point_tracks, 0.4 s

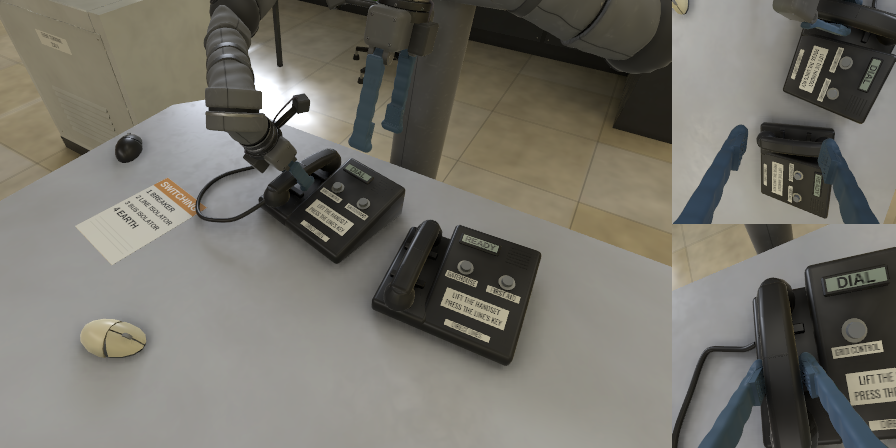R -79 -98 862, 30 30 91, 73 54 -42, 34. L 61 -136 608, -14 80 58, 56 -42 72, 80. Camera 604, 1 -71 -71
0: (270.7, 148.4, 0.753)
1: (287.5, 168.8, 0.873)
2: (305.6, 181.7, 0.851)
10: (395.5, 41.2, 0.538)
11: (392.9, 120.2, 0.644)
12: (359.3, 138.4, 0.572)

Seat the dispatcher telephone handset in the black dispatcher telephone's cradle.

0: (270.8, 149.5, 0.755)
1: (289.1, 170.9, 0.873)
2: (304.0, 181.5, 0.855)
10: (395.6, 41.2, 0.538)
11: (392.9, 120.2, 0.644)
12: (359.2, 138.4, 0.572)
